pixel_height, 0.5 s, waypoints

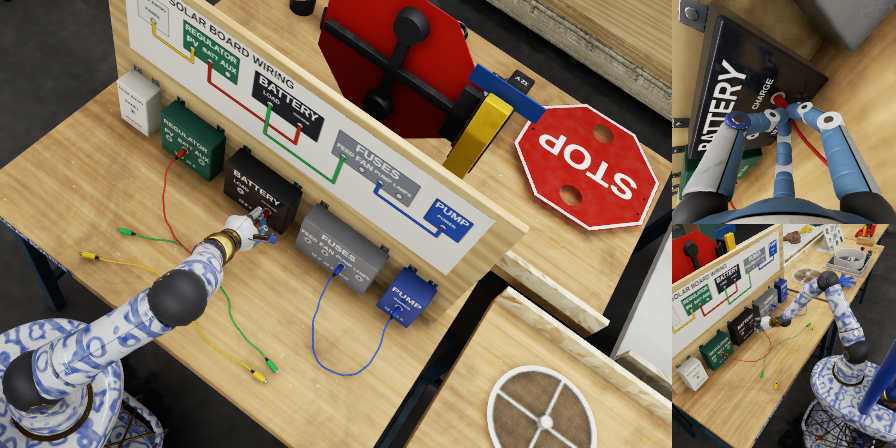R 108 1438 777, 46 53 71, -27 85 -45, 0, tips 0 -2 141, 9 7 147, -9 6 147. Base. Camera 1523, 18 86 47, 98 -21 0

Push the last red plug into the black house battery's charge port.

R257220084501501499501t500496502i489491494m512492494 B501500500
